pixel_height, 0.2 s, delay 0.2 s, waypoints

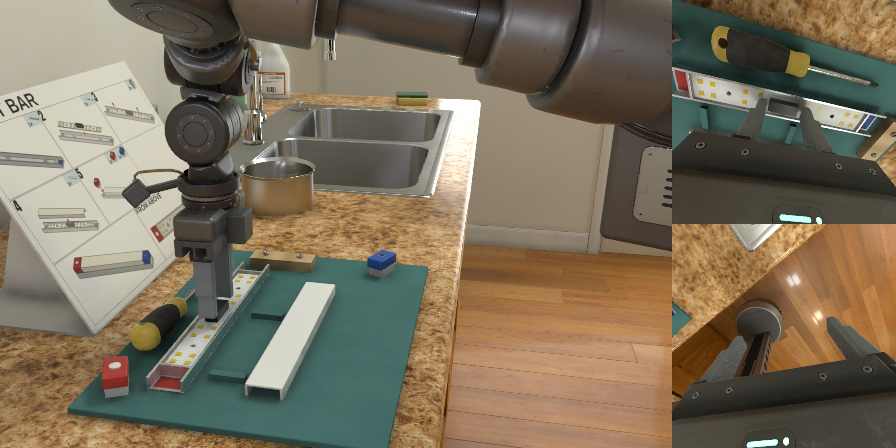R 333 114 1261, 0 100 0, 56 0 83, 110. L -144 384 768, 0 100 -1, 20 1 98, 46. Camera 427, 0 35 94, 100 0 0

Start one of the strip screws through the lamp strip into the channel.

R529026312500500500500 L239247073500433500477
